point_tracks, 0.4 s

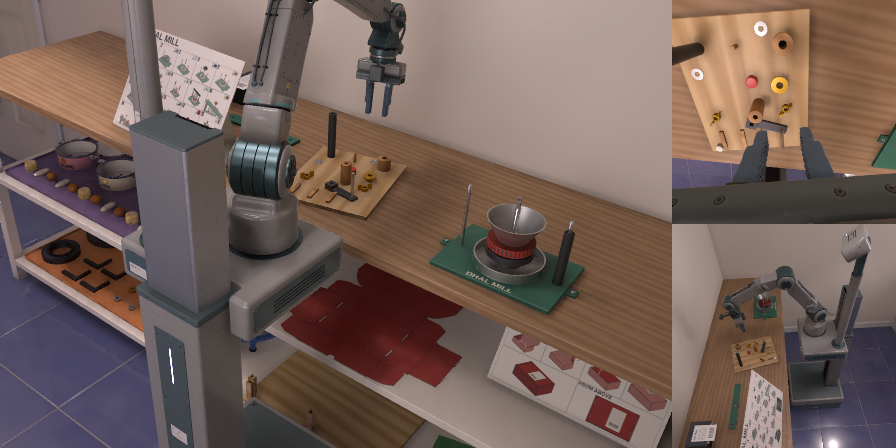R 101 -282 1804, -9 92 38, 92 22 -31, 32. Base. Camera 929, 4 -84 -53
0: (381.6, 60.1, 1.758)
1: (366.0, 107.1, 1.812)
2: (385.8, 110.8, 1.795)
base: (0.000, 0.000, 0.000)

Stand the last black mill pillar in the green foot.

0: (353.3, 51.4, 1.824)
1: (337.4, 96.6, 1.880)
2: (359.1, 100.8, 1.861)
